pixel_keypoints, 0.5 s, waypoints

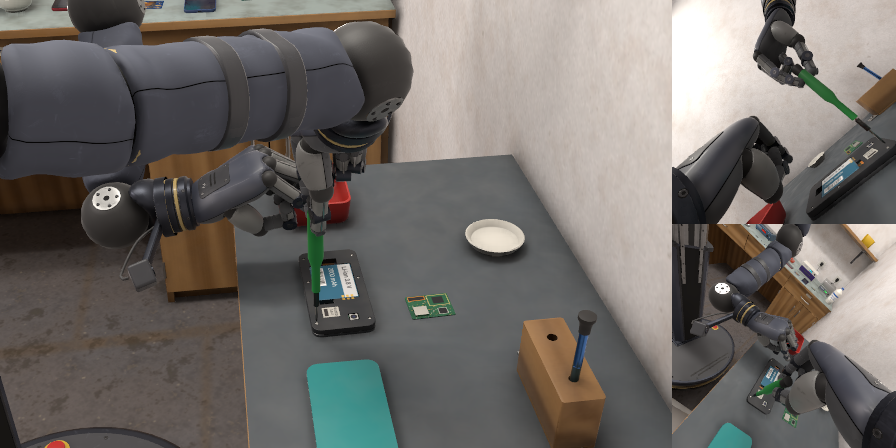R -20 -10 847, -1 82 57, -23 -56 80, 2, tips 15 34 124, 16 57 125, 6 45 63, -10 43 56, -22 42 51. L -21 -12 980, 85 30 43, -50 68 53, 0, tips 21 -44 80, 18 -48 125, 6 -43 74, -10 -40 67, -22 -39 60. Base. Camera 1489, -1 -83 -56

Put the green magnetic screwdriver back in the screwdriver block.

R475317500473489506485477498t503528488i506472486m500500501r500499500l500500500 L383431500t500500499i500500500m500500500r500500500l500500500 B500500500
